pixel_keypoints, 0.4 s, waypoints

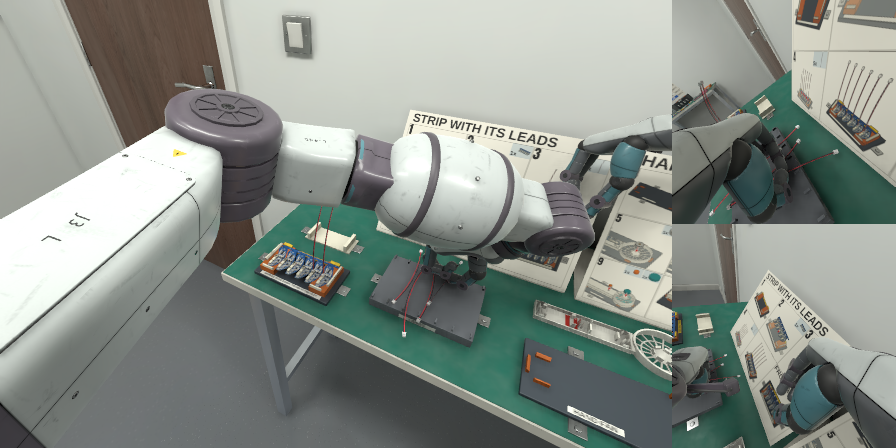R 438 -36 579, -22 88 41, -22 -46 86, 15, tips 21 40 153, 30 75 154, 6 75 154. L 223 116 660, 0 79 61, 81 36 -47, 0, tips 25 -50 133, 28 -65 135, 9 -54 89. Base. Camera 524, 0 -79 -61

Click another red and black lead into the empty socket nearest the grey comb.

R781370500749474504735465496t500500500i500501500m500500500 L625501474616575477605569477t500495498i500504498m500500494 B500500500
